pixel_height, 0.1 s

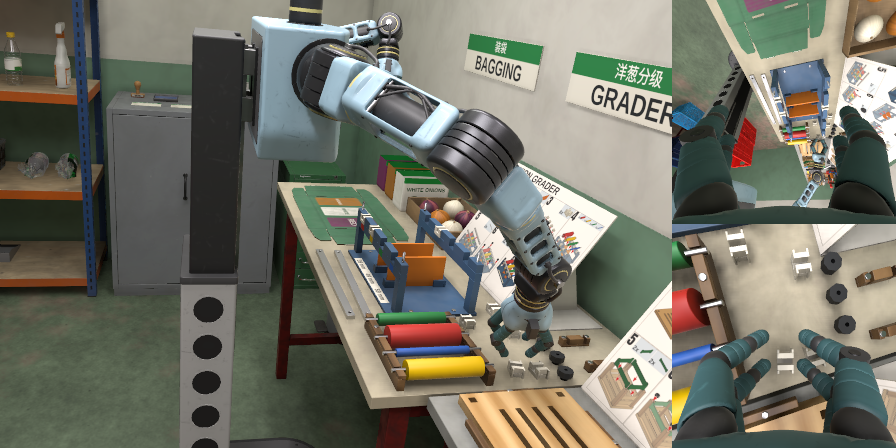R 392 564 967, 11 90 42, 99 -10 -4, 30, tips 19 -23 131, 19 23 131, -19 23 131, -19 -23 131. L 149 259 1578, 0 92 -39, 100 0 -1, 112, tips 19 66 131, 19 -66 131, -19 -66 131, -19 66 131. Base. Camera 620, 3 35 94, 100 -10 0

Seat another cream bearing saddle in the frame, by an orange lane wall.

R515344051500501500501i500500500m500500500r500500500 L382110360500500500500 B500500500
